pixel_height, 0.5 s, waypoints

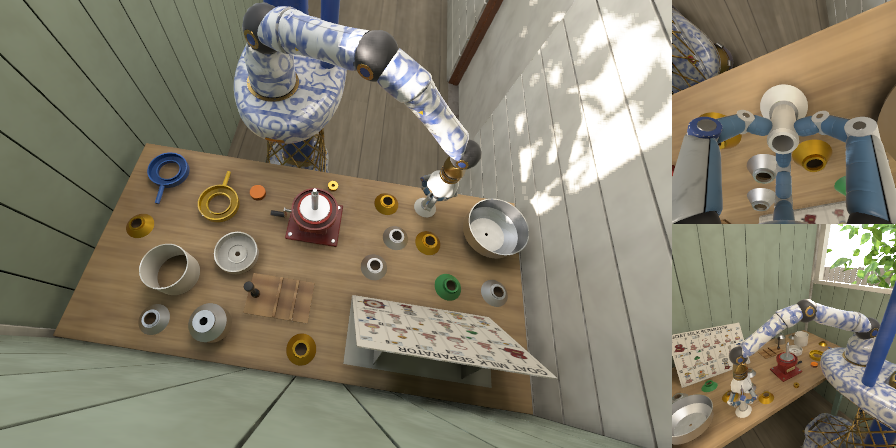R 367 876 462, 0 100 0, 51 0 -86, 26, tips 0 -23 132, 18 10 132, -18 10 132. Base. Camera 942, 6 92 39, 100 -6 0

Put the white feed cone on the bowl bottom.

R419189147500500500485t500507496i490495494m510495494
